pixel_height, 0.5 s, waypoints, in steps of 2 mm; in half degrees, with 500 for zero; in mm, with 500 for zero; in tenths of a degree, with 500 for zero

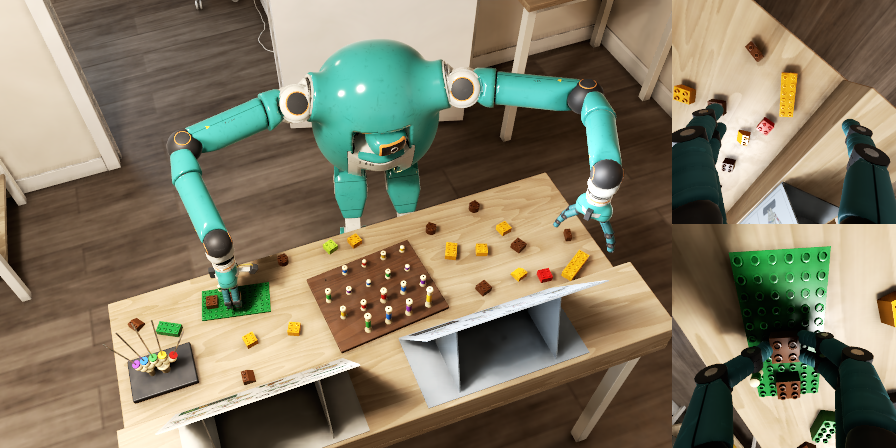R -379 1571 969, 0 100 -3, 11 -3 -99, 25, tips 0 -20 144, 12 22 146, -12 22 145. L 567 1454 1052, 0 100 0, 77 -1 -64, 126, tips 0 75 145, 12 -74 147, -12 -74 147. Base. Camera 2362, -5 79 61, 100 6 0

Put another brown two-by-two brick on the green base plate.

R233294397501500500485t500528487i500476491m500476491 L583233454500500500500 B500500500
